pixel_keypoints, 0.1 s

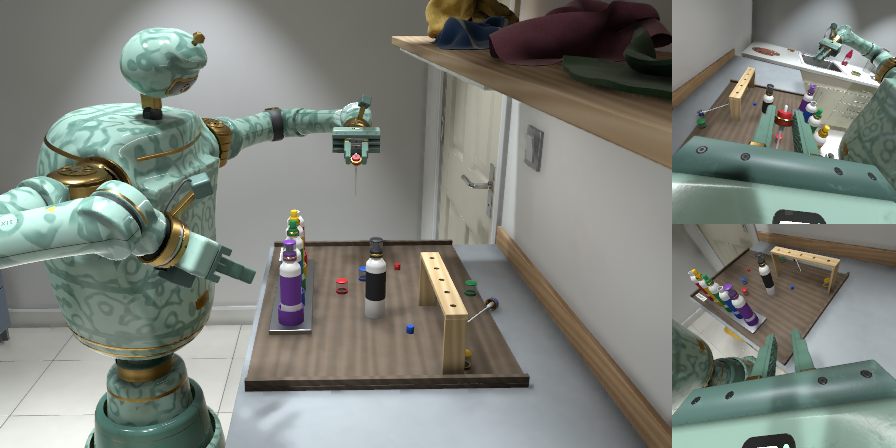R -137 67 873, 58 34 74, 72 21 -67, 21. L 45 -146 1368, -3 53 -85, -100 -1 3, 24. Base. Camera 570, 0 -95 -32

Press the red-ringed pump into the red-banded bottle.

R338529501394564501412575501 L506378499490396494499397492 B500500500
